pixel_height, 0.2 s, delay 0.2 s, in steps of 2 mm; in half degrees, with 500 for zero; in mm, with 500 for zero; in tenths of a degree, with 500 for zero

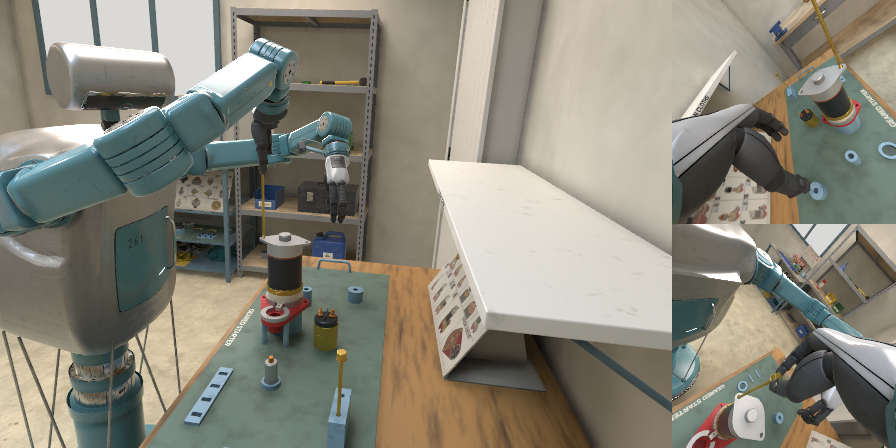R -144 151 870, 1 100 2, -20 -2 98, 2, tips 16 35 124, 16 59 125, 7 45 62. L 7 279 998, 1 100 0, -19 0 98, 71, tips 16 -4 124, 24 -90 125, 7 -90 125. Base. Camera 1327, 1 30 96, 100 -4 0

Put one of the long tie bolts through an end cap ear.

R262178574500496500498t502512496i502489496m500500500 L333211524t500500500i500500500m500499500 B500500500
